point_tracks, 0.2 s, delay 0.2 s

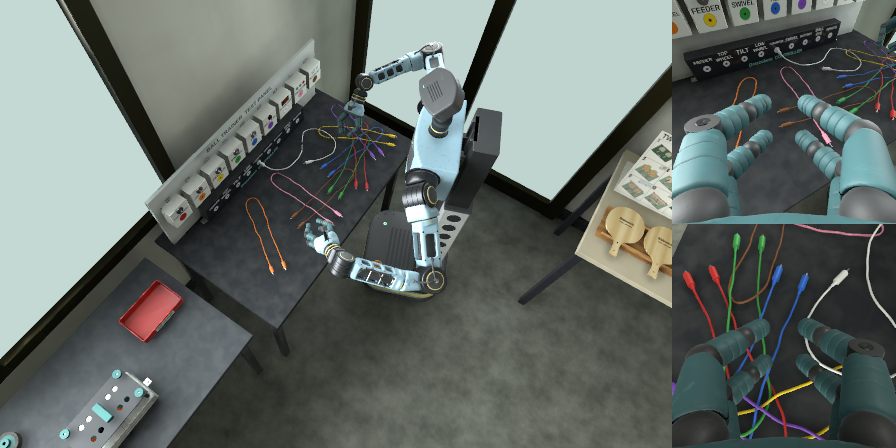R 45 -401 2029, -34 88 33, -90 -41 18, 23, tips 19 -19 131, 19 20 131, -19 19 131, -19 -19 131. L -74 14 1648, -43 -53 73, 88 -40 23, 22, tips 19 19 131, 19 -19 131, -19 -19 131, -19 19 131. Base. Camera 1731, 3 -45 -89
0: (355.0, 104.3, 1.990)
1: (349.8, 132.8, 2.025)
2: (341.0, 129.1, 2.033)
3: (0.019, -0.019, 0.131)
4: (0.019, 0.020, 0.131)
5: (-0.019, 0.019, 0.131)
6: (-0.019, -0.019, 0.131)
10: (328.5, 246.0, 1.560)
11: (319.3, 224.5, 1.653)
12: (308.8, 229.2, 1.643)
13: (0.019, 0.019, 0.131)
14: (0.019, -0.019, 0.131)
15: (-0.019, -0.019, 0.131)
16: (-0.019, 0.019, 0.131)
base: (0.000, 0.000, 0.000)

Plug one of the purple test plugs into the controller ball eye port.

0: (355.4, 103.1, 2.012)
1: (357.1, 131.8, 2.030)
2: (347.3, 130.7, 2.031)
5: (-0.019, 0.020, 0.131)
10: (328.4, 246.0, 1.560)
11: (319.3, 224.4, 1.653)
12: (308.8, 229.2, 1.643)
